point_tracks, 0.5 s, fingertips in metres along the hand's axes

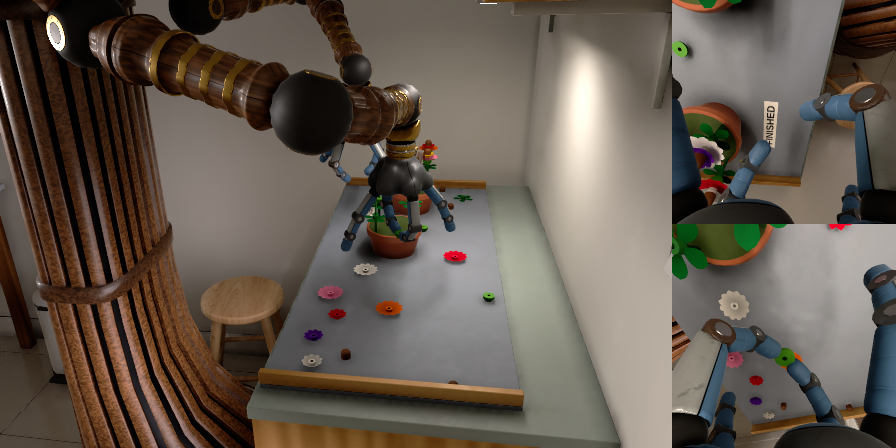R 137 26 1254, 4 91 40, 33 37 -87, 18, tips 0 -19 162, 121 0 174, 0 19 163, -122 0 174. L 59 -132 1601, 3 91 40, -76 29 -59, 56, tips 0 38 169, 146 0 158, 0 -38 169, -146 0 157. Base. Camera 1511, -3 -91 -41
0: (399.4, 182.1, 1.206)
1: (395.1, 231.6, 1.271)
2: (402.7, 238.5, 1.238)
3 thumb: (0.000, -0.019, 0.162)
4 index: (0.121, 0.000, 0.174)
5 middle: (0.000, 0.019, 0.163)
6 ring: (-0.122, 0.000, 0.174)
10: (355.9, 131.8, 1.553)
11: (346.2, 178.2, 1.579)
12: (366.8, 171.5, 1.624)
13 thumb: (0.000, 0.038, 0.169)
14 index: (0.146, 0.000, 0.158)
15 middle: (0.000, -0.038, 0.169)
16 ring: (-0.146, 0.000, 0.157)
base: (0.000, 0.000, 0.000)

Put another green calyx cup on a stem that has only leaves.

0: (381.0, 147.5, 1.282)
1: (379.0, 197.0, 1.340)
2: (383.3, 200.5, 1.320)
3 thumb: (0.000, -0.015, 0.161)
5 middle: (0.000, 0.014, 0.160)
6 ring: (-0.121, 0.000, 0.175)
10: (353.3, 135.7, 1.582)
11: (342.7, 180.6, 1.613)
12: (365.1, 174.8, 1.651)
16 ring: (-0.146, 0.000, 0.158)
